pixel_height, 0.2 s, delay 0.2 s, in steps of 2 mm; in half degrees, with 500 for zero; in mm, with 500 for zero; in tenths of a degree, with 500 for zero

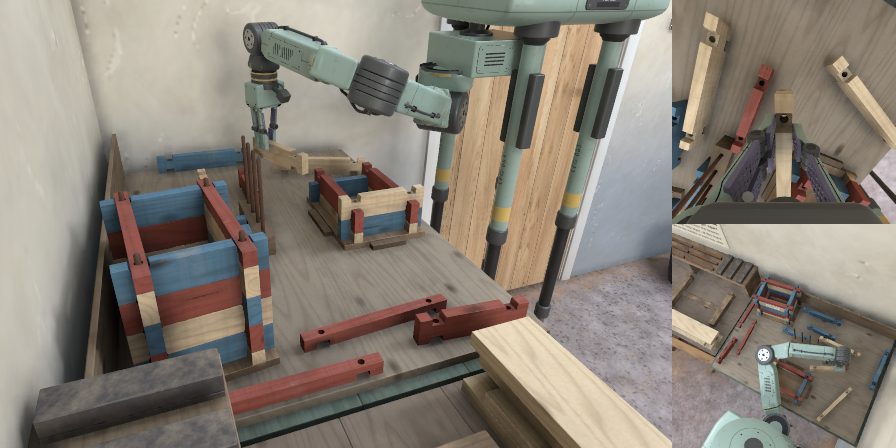R -171 383 1167, -1 100 0, 71 1 71, 20. Base. Camera 1340, 1 47 88, 100 -1 0

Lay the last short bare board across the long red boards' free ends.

R280133491500464499490 B500500500
